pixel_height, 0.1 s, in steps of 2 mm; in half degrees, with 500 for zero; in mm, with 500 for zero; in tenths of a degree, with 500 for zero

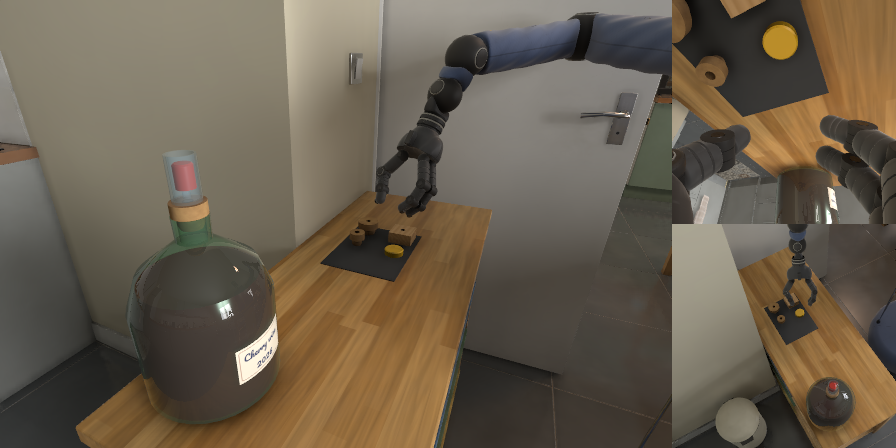R 135 299 800, -42 84 -33, 61 0 -79, 61, tips 0 -42 177, 15 42 178, -15 41 178. Base. Camera 1171, 0 41 91, 100 0 0

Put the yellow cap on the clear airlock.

R401208421504499496500t500500500i500500500m500500500 B500500500
